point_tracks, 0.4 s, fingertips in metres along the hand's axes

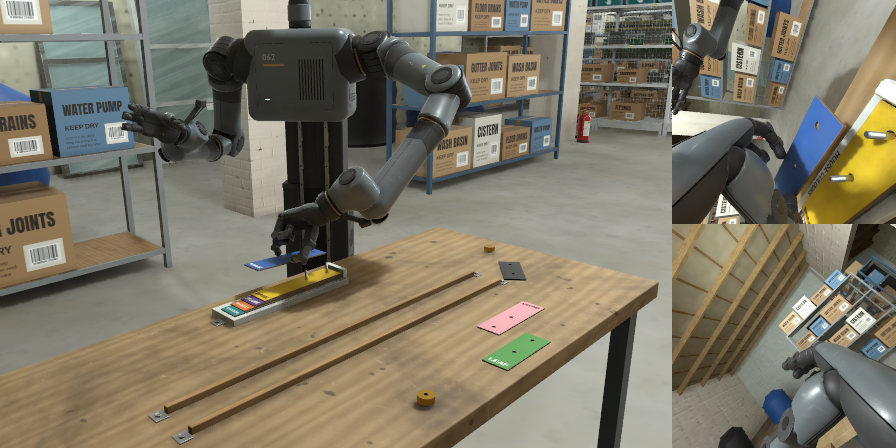R -406 -235 1384, 32 20 -93, -90 -25 -36, 96, tips 17 -13 122, 29 106 123, 6 107 125, -18 107 121. L -115 72 1313, -46 87 -19, 74 26 -62, 27, tips 17 -17 109, 27 -75 109, 6 -45 64, -14 -43 56. Base. Camera 525, -2 -96 -28
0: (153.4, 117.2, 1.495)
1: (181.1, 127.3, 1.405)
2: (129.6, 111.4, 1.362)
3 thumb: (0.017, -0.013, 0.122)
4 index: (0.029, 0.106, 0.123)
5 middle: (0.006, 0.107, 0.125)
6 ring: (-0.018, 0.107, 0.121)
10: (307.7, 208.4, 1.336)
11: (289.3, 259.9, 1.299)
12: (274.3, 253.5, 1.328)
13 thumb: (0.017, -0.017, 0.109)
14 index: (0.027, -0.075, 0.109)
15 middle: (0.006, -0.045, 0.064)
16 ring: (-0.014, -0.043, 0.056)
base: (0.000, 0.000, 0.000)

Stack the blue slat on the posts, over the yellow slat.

0: (153.3, 117.2, 1.495)
1: (180.9, 127.4, 1.405)
2: (129.5, 111.5, 1.363)
10: (311.1, 209.9, 1.334)
11: (290.7, 260.8, 1.303)
12: (280.5, 256.4, 1.323)
13 thumb: (0.020, -0.031, 0.105)
14 index: (0.026, -0.060, 0.104)
16 ring: (-0.013, -0.043, 0.056)
